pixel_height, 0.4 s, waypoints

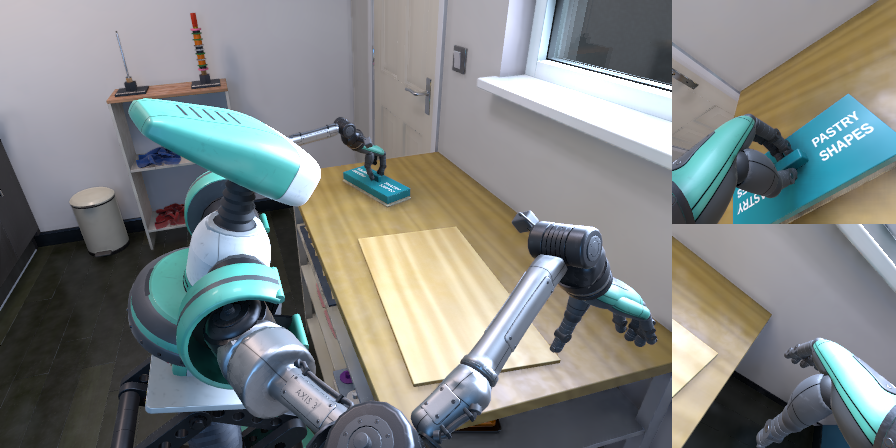R 359 502 505, 0 100 0, 97 0 25, 96, tips 15 -12 123, 21 106 124, 4 106 125, -13 107 122, -28 104 102. L 106 642 1446, 2 100 3, -84 3 -53, 10, tips 15 -33 125, 23 -58 126, 7 -58 126, -10 -43 56, -22 -42 51. Base. Camera 696, -2 50 87, 100 5 0

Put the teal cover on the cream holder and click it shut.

R591336194 L375175052500500500490t503478493i498511496m499511495r500500500l501501501 B500500500
